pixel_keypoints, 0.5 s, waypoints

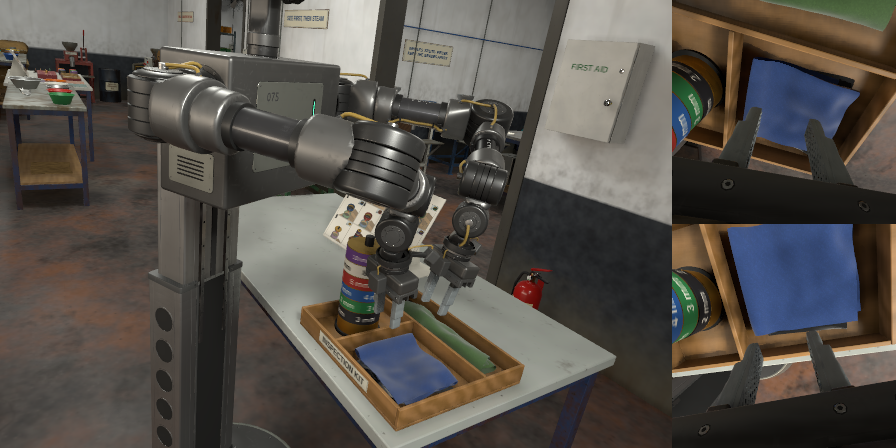R 106 188 983, -4 87 49, 52 43 -74, 44. L 220 176 1056, -29 90 32, 52 43 -74, 44. Base. Camera 654, 12 -93 -34

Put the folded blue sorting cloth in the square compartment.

R560555488545616488565644481 L621540487614625483592601489 B500500500
